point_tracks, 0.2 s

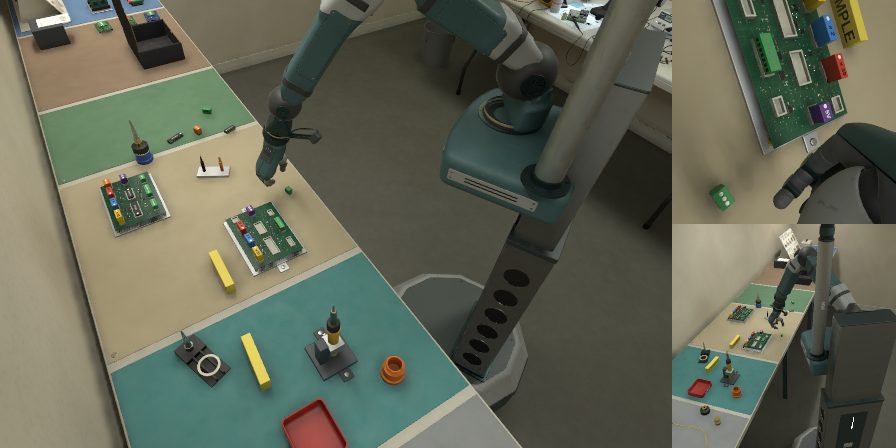R -154 -129 1163, 7 18 98, -60 79 -10, 15, tips 15 26 124, 15 68 125, 7 44 75. Base. Camera 849, 1 -66 -75
0: (266.0, 158.9, 1.045)
1: (280.3, 168.5, 1.164)
2: (272.0, 179.0, 1.161)
3: (0.015, 0.026, 0.124)
4: (0.015, 0.068, 0.125)
5: (0.007, 0.044, 0.075)
base: (0.000, 0.000, 0.000)

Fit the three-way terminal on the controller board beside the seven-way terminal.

0: (284.5, 165.4, 1.052)
1: (286.2, 174.5, 1.173)
2: (276.3, 182.9, 1.165)
3: (0.015, 0.025, 0.124)
